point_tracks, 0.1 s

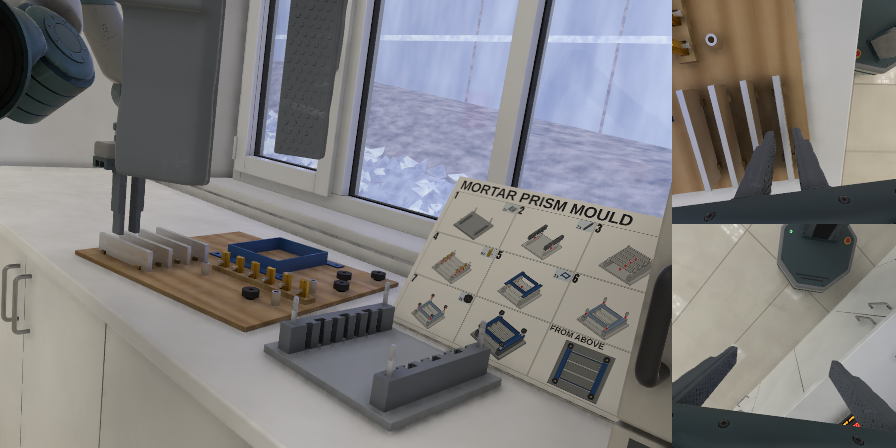R -32 -35 230, -13 97 19, 21 -16 96, 128. L -413 6 1178, -13 97 20, -61 8 -79, 24. Base. Camera 361, 13 -97 -19
0: (289.0, -213.7, 0.207)
1: (156.5, 136.2, 0.159)
2: (303.5, 131.0, 0.301)
10: (129.0, 165.8, 1.155)
11: (115.3, 227.1, 1.161)
12: (135.0, 225.2, 1.196)
base: (0.000, 0.000, 0.000)

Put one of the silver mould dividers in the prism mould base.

0: (288.8, -213.8, 0.207)
1: (156.8, 136.9, 0.159)
2: (303.7, 131.0, 0.301)
10: (128.7, 172.8, 1.159)
11: (115.0, 233.9, 1.164)
12: (134.7, 232.0, 1.199)
